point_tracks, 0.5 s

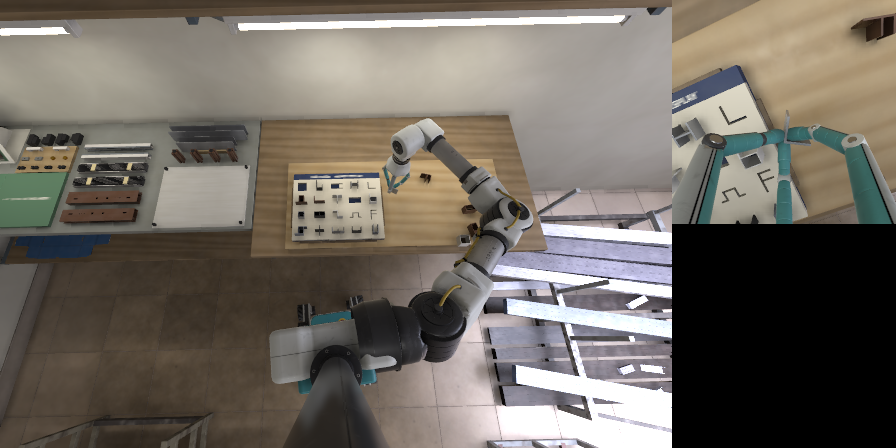R 220 -148 1164, 1 35 93, 62 73 -28, 2, tips 0 -5 199, 8 5 199, -7 4 199. Base. Camera 1975, -1 -36 -93
0: (395.5, 170.1, 1.052)
1: (388.2, 184.0, 1.167)
2: (391.9, 187.8, 1.161)
3: (0.000, -0.005, 0.199)
4: (0.008, 0.005, 0.199)
5: (-0.007, 0.004, 0.199)
base: (0.000, 0.000, 0.000)

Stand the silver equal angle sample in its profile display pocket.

0: (371.5, 166.9, 1.085)
1: (366.0, 181.3, 1.199)
2: (370.6, 182.9, 1.197)
3: (0.000, -0.001, 0.197)
4: (0.002, 0.000, 0.197)
5: (-0.002, 0.001, 0.197)
